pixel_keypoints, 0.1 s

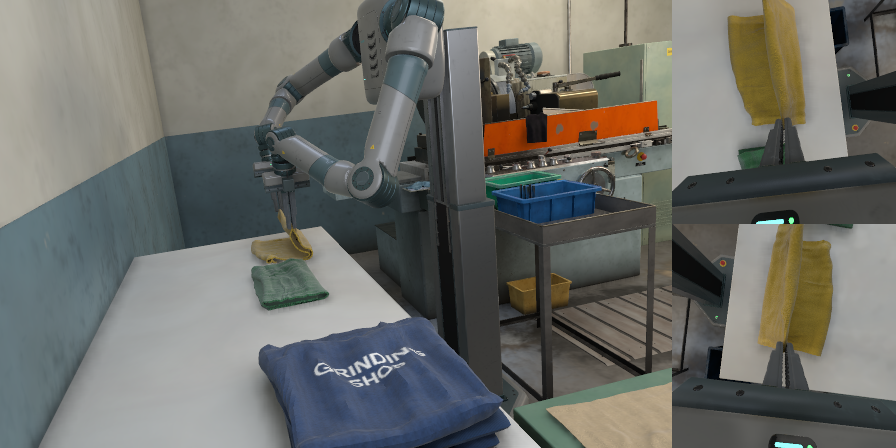R -198 -55 1837, 17 99 1, -97 17 -20, 6. L -133 0 1581, 7 90 44, 97 -17 19, 4. Base. Camera 1287, -11 -97 -23

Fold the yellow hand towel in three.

R430435498443483501433487500 L441455502452508501447510502 B500500500
